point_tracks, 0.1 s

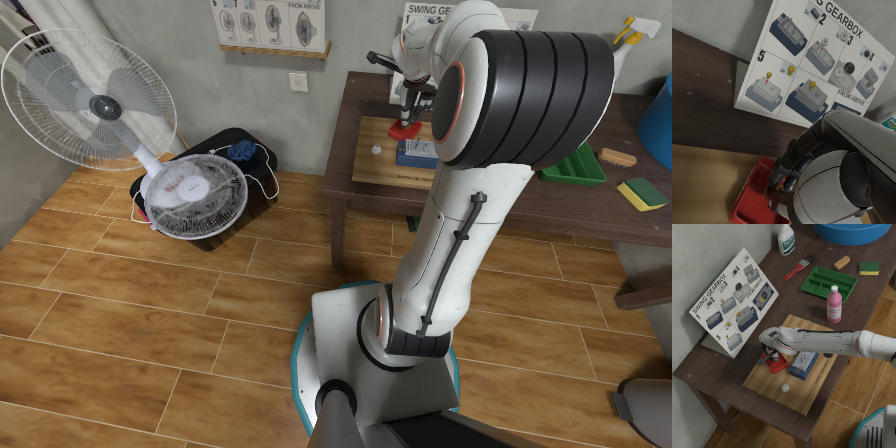R 235 -343 796, 0 51 86, 61 -68 40, 3, tips 22 55 177, 34 79 178, 9 80 178, -14 61 80, -31 60 72. Camera 1307, 0 -51 -86
0: (417.3, 81.2, 0.693)
1: (405.0, 120.1, 0.791)
2: (408.5, 116.5, 0.800)
3: (0.022, 0.055, 0.177)
4: (0.034, 0.079, 0.178)
5: (0.009, 0.080, 0.178)
6: (-0.014, 0.061, 0.080)
7: (-0.031, 0.060, 0.072)

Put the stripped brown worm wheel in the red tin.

0: (415.5, 87.0, 0.707)
1: (403.9, 124.1, 0.807)
2: (406.9, 121.0, 0.815)
3: (0.022, 0.063, 0.174)
4: (0.032, 0.074, 0.177)
5: (0.009, 0.075, 0.176)
6: (-0.014, 0.062, 0.079)
7: (-0.031, 0.060, 0.073)
